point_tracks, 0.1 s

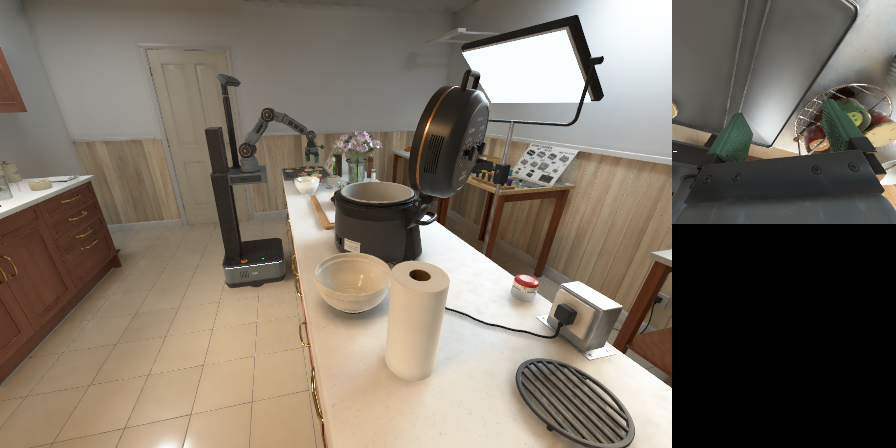R -187 -498 2193, 1 92 40, 74 26 -62, 87. Base. Camera 545, -1 -92 -40
0: (310.4, 143.7, 2.146)
1: (306.5, 158.7, 2.227)
2: (315.9, 160.3, 2.160)
base: (0.000, 0.000, 0.000)

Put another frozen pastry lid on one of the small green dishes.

0: (309.5, 144.3, 2.198)
1: (306.3, 158.8, 2.283)
2: (314.3, 160.6, 2.209)
